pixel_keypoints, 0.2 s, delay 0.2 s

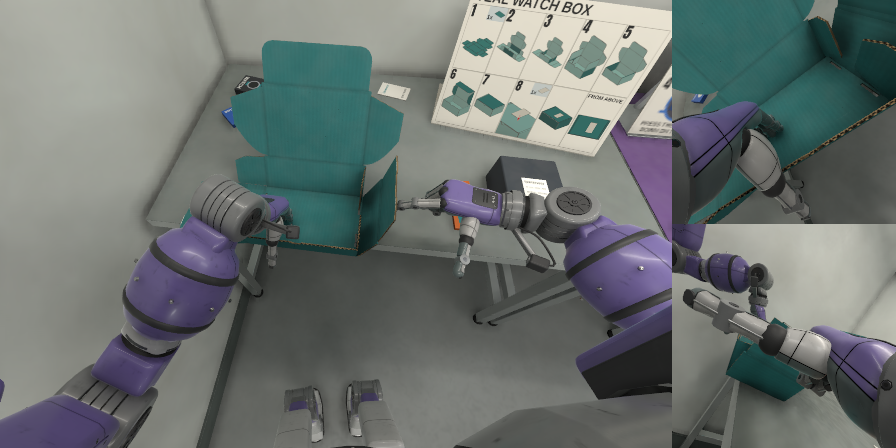R 157 -11 531, -59 22 78, -75 -52 -42, 40, tips 123 19 41, 29 108 122, 5 40 64, -10 37 59. L -116 30 573, -3 65 76, -13 75 -65, 96, tips 15 12 123, 21 -106 124, 4 -106 125, -13 -107 121. Base. Head -6 60. Camera 1390, 0 -50 -87

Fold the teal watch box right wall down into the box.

R630442492582490493558465486t500500500i500502499m500500500r500500500 L436459511436557505450492508t500499500i500500500m500497499r500500500
